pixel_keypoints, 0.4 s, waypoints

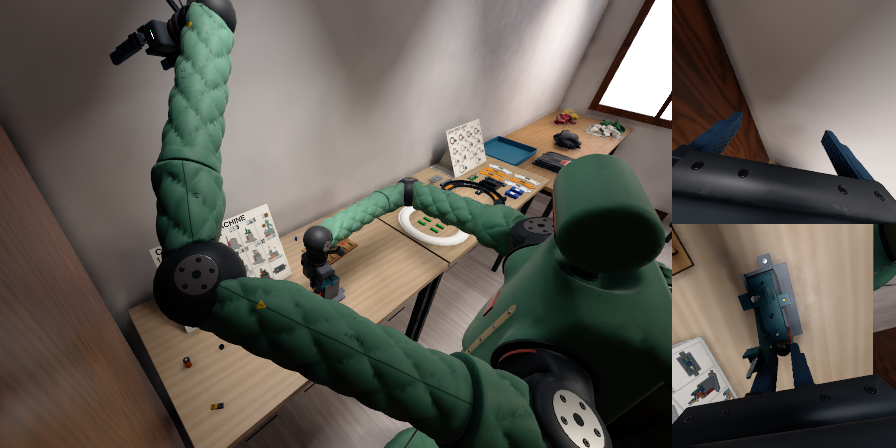R -69 213 1094, -7 79 61, 64 50 -58, 19. L -416 -352 691, -88 18 44, 36 -33 87, 110. Base. Camera 950, 6 -80 -60

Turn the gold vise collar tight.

R481554499476590492483593507 L345220500333261500279251500 B500500500
